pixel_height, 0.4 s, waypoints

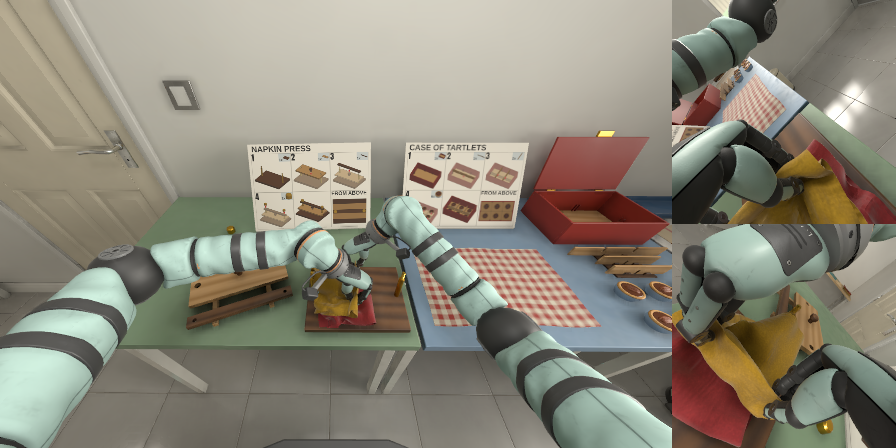R 48 494 380, -1 100 0, -100 -1 0, 0, tips 13 30 105, 20 42 105, 4 41 106. L 48 493 280, 0 100 -1, -100 0 1, 0, tips 13 -30 104, 20 -42 105, 5 -41 105. Base. Head 0 34. Camera 571, 0 67 74, 100 0 0

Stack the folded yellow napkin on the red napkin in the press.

R364271050500500506500t501512496i499495498m500495497 L368303050500500514500t501492498i499504499m500503498 B500500500 E500499
